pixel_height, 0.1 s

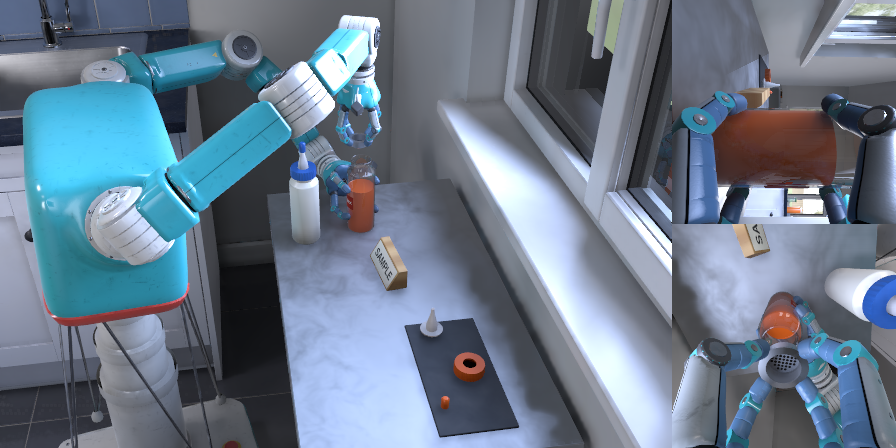R 34 744 1380, 0 100 1, -66 0 75, 35, tips 0 -25 122, 24 0 122, 0 24 122, -24 0 122. L 38 895 1383, 44 0 -90, 64 -69 32, 80, tips 0 48 123, 48 0 124, 0 -45 124, -45 0 124. Base. Camera 968, -1 57 82, 100 2 0

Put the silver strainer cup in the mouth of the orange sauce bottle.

R358136223500500500485t500510496i484500494m500484494r516500494 L359197074500500500485t500483498i471498494m501526494r525498495 B500500500
